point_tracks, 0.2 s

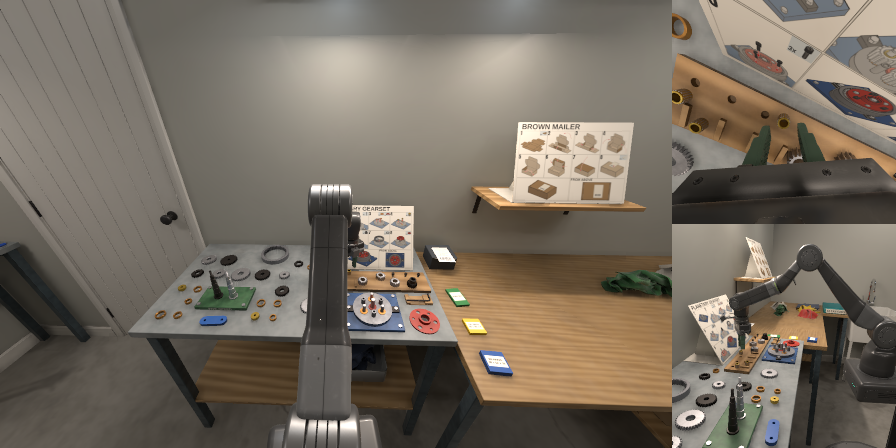R 61 185 987, 0 88 48, 86 -24 44, 35. Base. Camera 1553, 0 -87 -49
0: (349.6, 242.3, 0.929)
1: (343.5, 267.2, 0.974)
2: (354.0, 263.1, 0.999)
base: (0.000, 0.000, 0.000)

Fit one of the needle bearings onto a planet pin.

0: (349.2, 243.4, 0.934)
1: (343.0, 267.9, 0.980)
2: (353.5, 263.8, 1.005)
